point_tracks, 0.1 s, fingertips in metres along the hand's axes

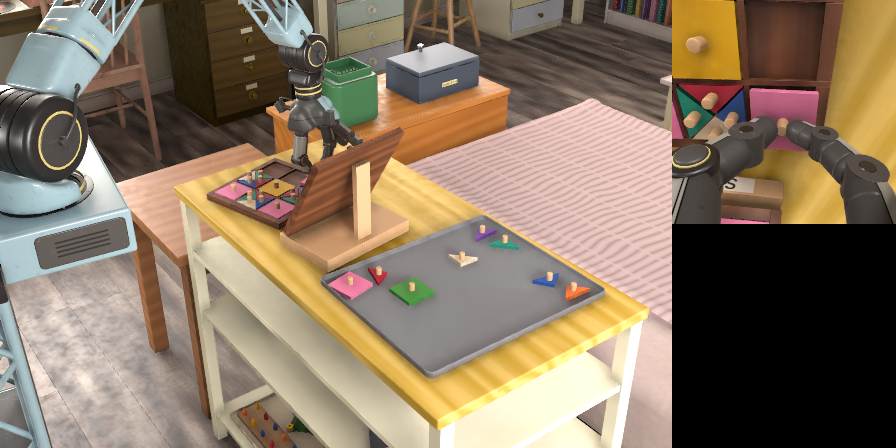R -42 -126 2028, 10 87 48, 66 -41 62, 6, tips 0 -18 178, 30 126 156, 0 11 179, -30 126 156. Base. Camera 983, -4 -86 -51
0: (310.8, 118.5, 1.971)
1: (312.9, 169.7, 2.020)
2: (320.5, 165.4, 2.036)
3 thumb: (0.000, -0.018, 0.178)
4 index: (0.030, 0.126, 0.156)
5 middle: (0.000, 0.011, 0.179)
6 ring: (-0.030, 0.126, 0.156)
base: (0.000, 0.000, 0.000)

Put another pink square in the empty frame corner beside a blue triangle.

0: (310.2, 121.2, 1.974)
1: (313.5, 171.8, 2.024)
2: (319.4, 168.5, 2.037)
3 thumb: (0.000, -0.012, 0.176)
4 index: (0.030, 0.128, 0.154)
5 middle: (0.000, -0.001, 0.173)
6 ring: (-0.030, 0.128, 0.153)
